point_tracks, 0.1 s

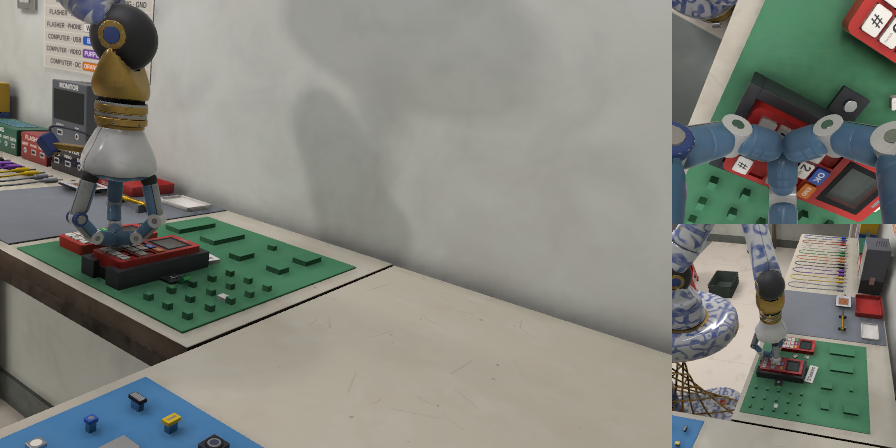R -278 26 699, -13 96 24, 56 -12 82, 1, tips 0 -10 130, 8 4 130, -7 3 130. Base. Camera 1122, 13 -96 -24
0: (119.1, 149.5, 0.670)
1: (107.7, 245.0, 0.690)
2: (122.5, 242.5, 0.707)
3: (0.000, -0.010, 0.130)
4: (0.008, 0.004, 0.130)
5: (-0.007, 0.003, 0.130)
base: (0.000, 0.000, 0.000)

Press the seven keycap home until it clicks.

0: (119.1, 150.0, 0.671)
1: (108.1, 245.5, 0.691)
2: (122.1, 243.0, 0.707)
3: (0.000, -0.008, 0.133)
4: (0.006, 0.003, 0.133)
5: (-0.005, 0.003, 0.133)
